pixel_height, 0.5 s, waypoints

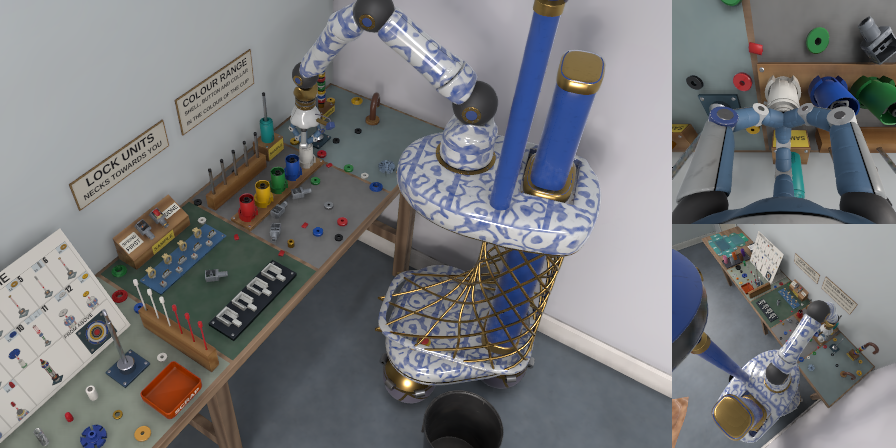R -94 1289 1578, -3 100 2, -90 -2 -43, 0, tips 0 -8 131, 6 3 131, -6 2 132. Base. Camera 1376, 0 72 69, 100 0 0

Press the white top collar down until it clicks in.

R309138105500502499546t500475502i522514501m479514501 B500500500
